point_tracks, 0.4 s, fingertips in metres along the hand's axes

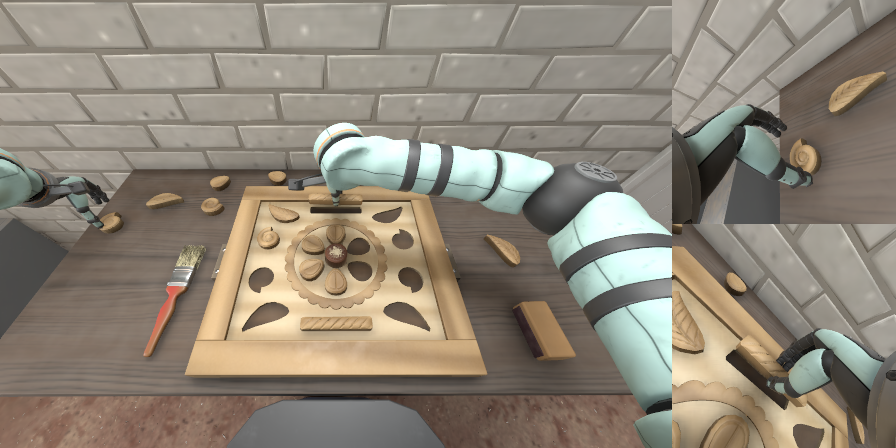R 0 -61 541, 0 62 79, 0 -79 62, 16, tips 13 24 105, 17 53 105, 4 53 105. L -518 -30 532, 0 61 79, 43 71 -56, 66, tips 13 0 105, 17 -78 106, 3 -78 105. Base. Head 0 40. Camera 452, 0 -62 -79
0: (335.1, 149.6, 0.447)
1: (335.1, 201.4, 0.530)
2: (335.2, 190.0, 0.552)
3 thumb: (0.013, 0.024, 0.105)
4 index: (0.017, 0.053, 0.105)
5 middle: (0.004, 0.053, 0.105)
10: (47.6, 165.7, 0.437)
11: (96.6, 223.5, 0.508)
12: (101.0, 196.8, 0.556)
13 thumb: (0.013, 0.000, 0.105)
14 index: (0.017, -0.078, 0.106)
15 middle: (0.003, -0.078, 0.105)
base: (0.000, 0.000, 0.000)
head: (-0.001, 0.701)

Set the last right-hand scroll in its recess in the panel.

0: (335.0, 152.7, 0.451)
1: (335.0, 201.2, 0.538)
2: (335.0, 194.5, 0.551)
3 thumb: (0.014, 0.035, 0.102)
4 index: (0.017, 0.046, 0.103)
5 middle: (0.004, 0.049, 0.104)
10: (51.0, 169.7, 0.445)
11: (98.8, 226.0, 0.515)
12: (102.3, 199.8, 0.563)
14 index: (0.017, -0.079, 0.106)
